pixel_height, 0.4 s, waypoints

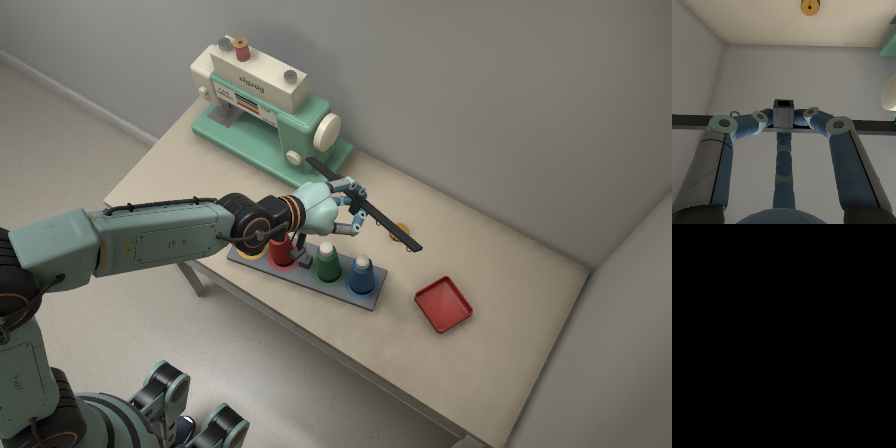R 12 933 523, 71 55 44, -40 -21 89, 14, tips 0 -19 145, 14 9 145, -8 5 145. Base. Camera 1230, -3 89 46, 100 3 0

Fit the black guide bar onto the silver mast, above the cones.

R319190325550472487487t500522488i472483479m525487481 B500500500
